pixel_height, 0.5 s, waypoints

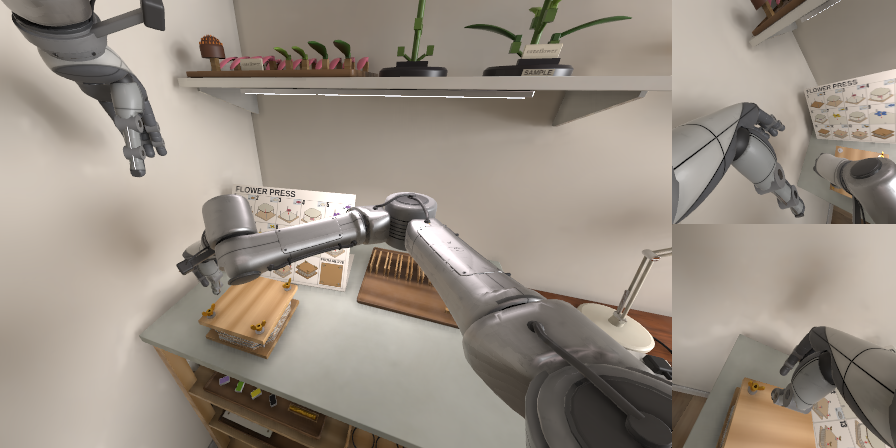R -288 399 400, -5 100 3, -84 -5 54, 12, tips 15 30 134, 16 71 136, 7 47 80, -11 43 71. L -291 99 375, 0 100 0, 45 -1 -89, 104, tips 9 10 133, 25 -112 135, 6 -113 135, -11 -113 131. Base. Head -27 30. Camera 559, 0 51 86, 100 0 0

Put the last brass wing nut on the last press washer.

R207278179500500500499t500500500i500500500m500500500r500500500 L149155460 B500500500
